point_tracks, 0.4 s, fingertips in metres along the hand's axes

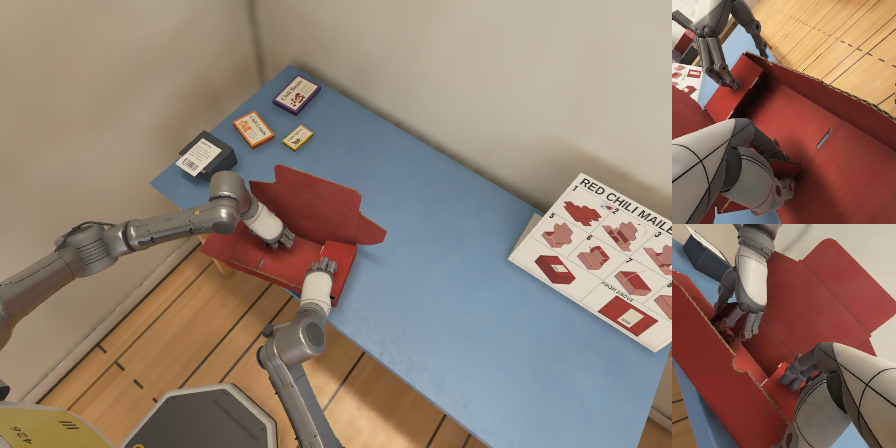R -37 159 992, 17 18 97, 10 -98 16, 78, tips 11 4 134, 25 98 135, 7 100 135, -11 98 131. L -191 36 1099, -11 20 97, -84 -54 1, 14, tips 19 -52 130, 26 -68 136, 5 -97 134, -11 -102 131. Base. Camera 1828, 3 -45 -89
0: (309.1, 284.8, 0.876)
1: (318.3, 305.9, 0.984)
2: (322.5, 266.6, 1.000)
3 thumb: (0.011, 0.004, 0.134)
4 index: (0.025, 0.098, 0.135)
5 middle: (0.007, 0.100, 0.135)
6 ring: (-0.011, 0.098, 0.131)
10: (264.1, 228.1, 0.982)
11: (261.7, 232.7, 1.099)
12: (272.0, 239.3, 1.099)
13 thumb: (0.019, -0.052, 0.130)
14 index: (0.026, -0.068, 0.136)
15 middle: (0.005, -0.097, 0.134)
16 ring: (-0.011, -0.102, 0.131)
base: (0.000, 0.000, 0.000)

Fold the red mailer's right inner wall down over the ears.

0: (314.4, 283.7, 0.876)
1: (323.6, 308.6, 0.979)
2: (320.8, 269.5, 1.005)
3 thumb: (0.011, 0.003, 0.134)
5 middle: (0.007, 0.097, 0.136)
6 ring: (-0.011, 0.099, 0.131)
10: (264.6, 230.7, 0.993)
11: (263.2, 236.0, 1.109)
12: (269.2, 240.0, 1.109)
13 thumb: (0.023, -0.068, 0.121)
14 index: (0.025, -0.058, 0.134)
15 middle: (0.006, -0.102, 0.135)
